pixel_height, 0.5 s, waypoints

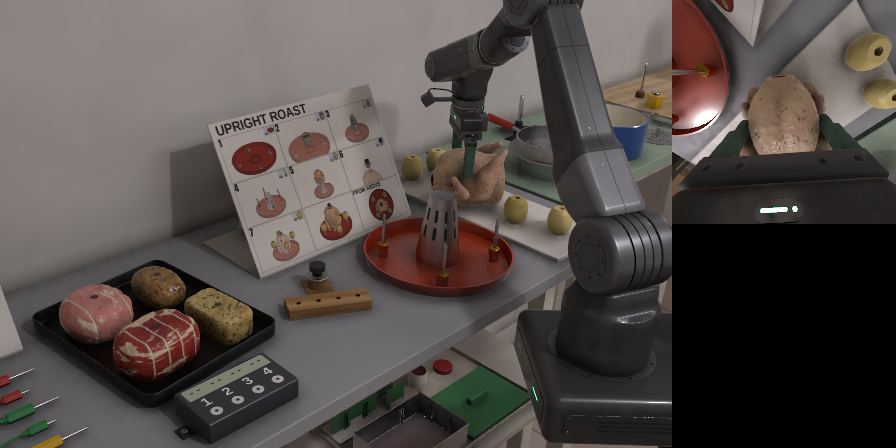R 292 655 1625, 0 100 0, -8 0 100, 100. Camera 763, 1 45 89, 100 -2 0

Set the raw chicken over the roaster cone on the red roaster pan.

R459165108500454500490
